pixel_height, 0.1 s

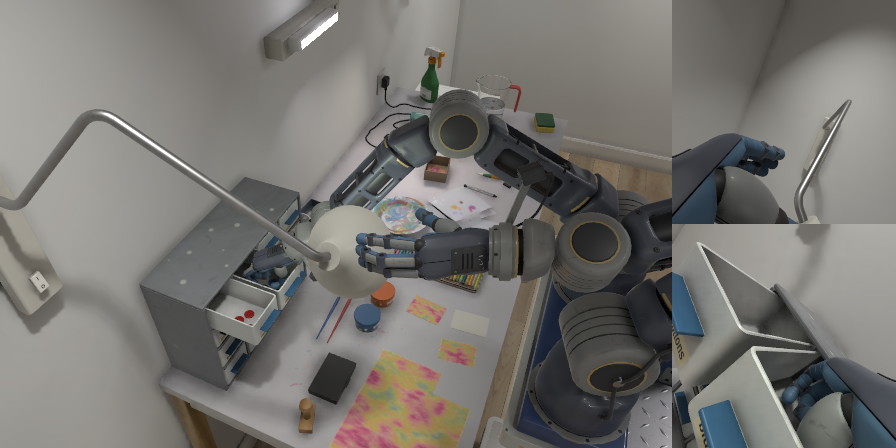R -178 869 771, -24 97 -6, -97 -24 -3, 16, tips 14 19 91, 14 59 92, 5 37 62, -9 33 55. L 61 439 480, -64 26 72, 77 12 63, 81, tips 13 10 103, 18 -89 104, 3 -89 105, -11 -90 102. Camera 1106, -2 67 75, 100 2 0

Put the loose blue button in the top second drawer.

R263280256500500501500t500500501i500500500m500500500r500500500 L393228667
